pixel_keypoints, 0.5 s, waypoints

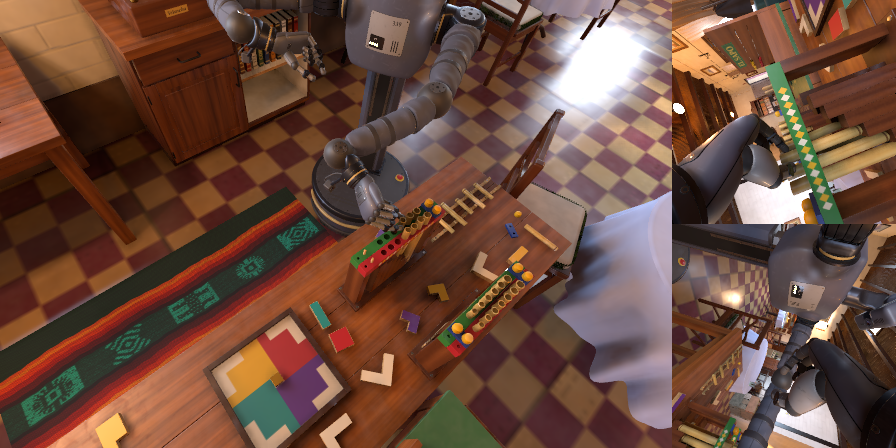R -52 -414 975, 66 75 12, 65 -63 43, 14, tips 15 27 124, 15 67 125, 6 43 74, -10 40 66, -21 39 60. L 154 -6 870, 89 37 28, 17 -81 56, 8, tips 15 -31 124, 15 -62 126, 7 -45 63, -10 -43 56, -22 -42 51. Base. Camera 1730, 8 -53 -84

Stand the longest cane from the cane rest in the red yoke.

R451222500475280498485270502t500500500i500500500m500500500r500500500l500499499 L520463493563484496562502491t501502500i500499500m500501505r500502509l500502504 B500500500
